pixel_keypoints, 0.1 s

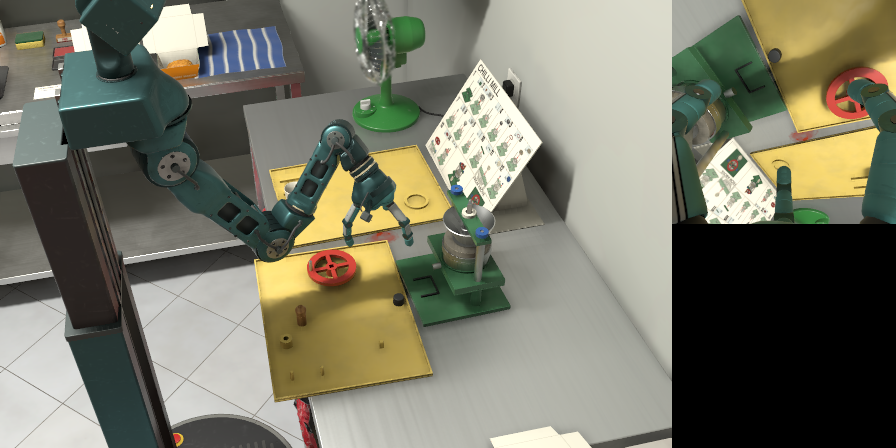R 101 10 1779, 19 72 67, -74 -34 58, 134, tips 0 -75 152, 65 38 152, -65 38 152. Base. Camera 1356, -4 -76 -64

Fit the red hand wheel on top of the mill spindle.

R517456517551530522496502512i500499500m500500499 B500500500
